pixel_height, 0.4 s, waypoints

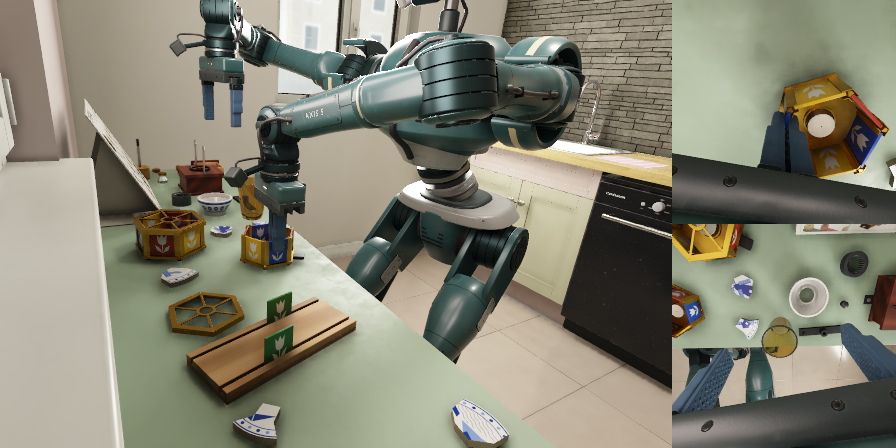R -239 106 909, 0 100 0, -67 0 74, 110. L -84 292 675, 0 100 0, -52 0 85, 2. Base. Camera 339, 3 34 94, 100 -8 0

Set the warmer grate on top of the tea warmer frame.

R221117233 L276243048500499500519 B500500500
